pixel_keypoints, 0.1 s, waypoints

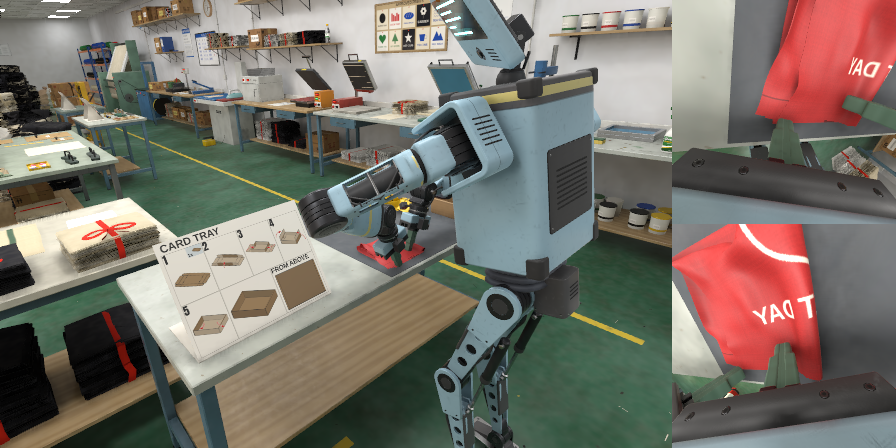R 256 82 1432, -21 96 18, 73 4 68, 0. L 205 126 1340, 34 73 59, 69 -62 38, 0. Base. Camera 1474, -5 -92 -40

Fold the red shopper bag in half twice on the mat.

R578478494568528492573528497 L551514497564548499558557496 B500501500
